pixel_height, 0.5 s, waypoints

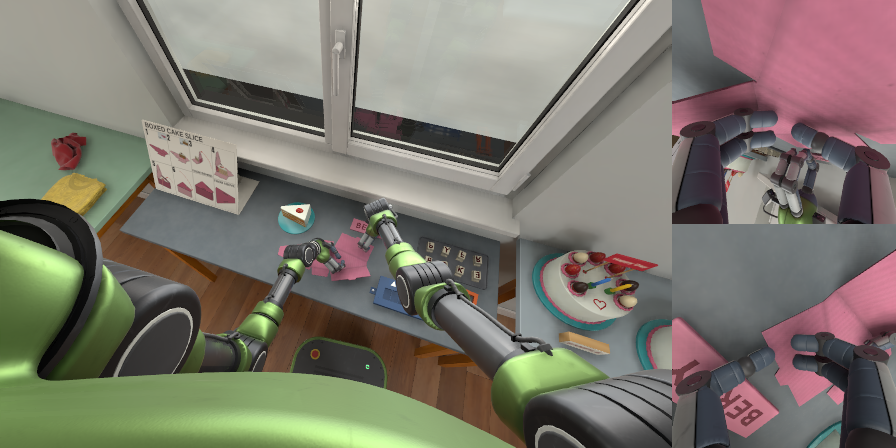R 123 953 438, -24 93 -28, -61 -37 -70, 16, tips 0 -18 130, 12 15 130, -12 15 131. L 20 951 372, 67 74 -6, -18 24 96, 14, tips 0 16 129, 12 -15 131, -12 -15 130. Base. Camera 960, 0 87 49, 100 0 0

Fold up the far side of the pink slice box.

R366244024490500509487t500502499i500500500m500500501 L340264000497501501502t500503503i500502500m500500500 B500500500
